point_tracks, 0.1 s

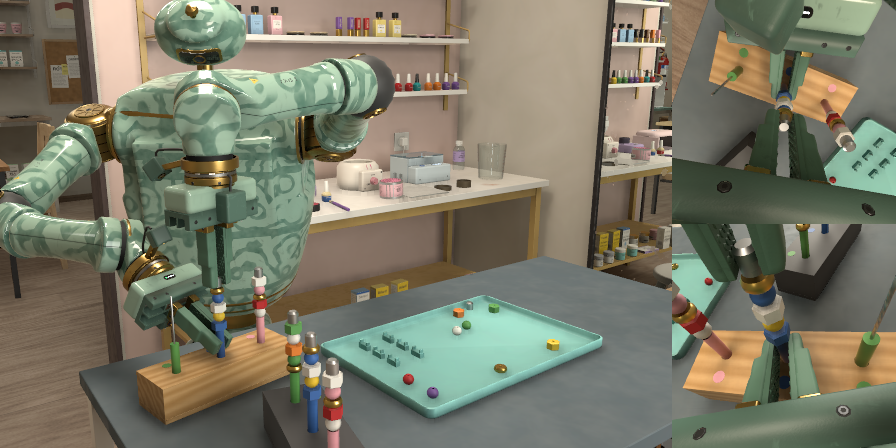R -155 152 844, 74 58 -33, -53 20 -82, 10. L -152 66 819, 1 97 24, 62 -20 76, 11. Base. Camera 410, -1 -97 -23
0: (156.9, 282.9, 0.884)
1: (224.0, 335.5, 0.856)
2: (208.2, 343.5, 0.831)
10: (210.2, 181.6, 0.790)
11: (224.6, 271.6, 0.831)
12: (206.1, 277.9, 0.807)
base: (0.000, 0.000, 0.000)

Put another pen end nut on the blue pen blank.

0: (157.0, 283.4, 0.884)
1: (223.7, 336.1, 0.856)
2: (208.6, 343.8, 0.832)
10: (210.1, 182.8, 0.790)
11: (221.7, 273.8, 0.827)
12: (209.3, 277.9, 0.811)
